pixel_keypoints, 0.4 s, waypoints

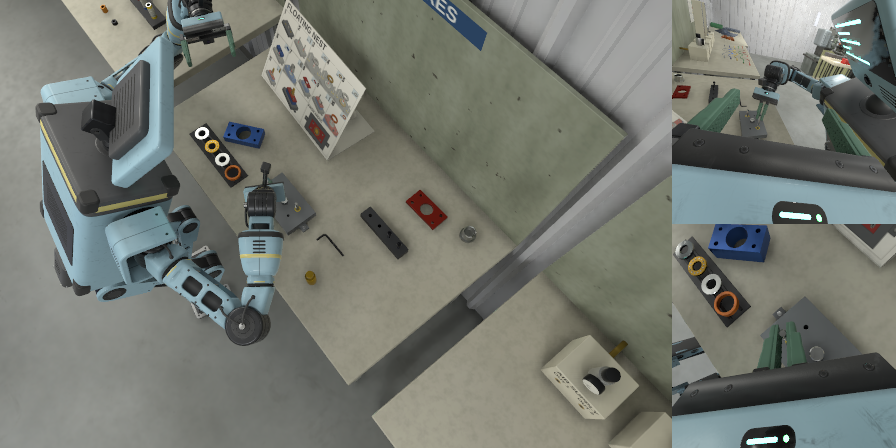R -207 -117 1446, -6 -32 94, 99 -14 2, 8. L -340 -457 1302, 27 92 -29, -96 26 -9, 110. Base. Camera 1390, -4 -36 -93

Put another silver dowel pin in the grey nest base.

R429459505429443505435442504 L367197500 B500500500
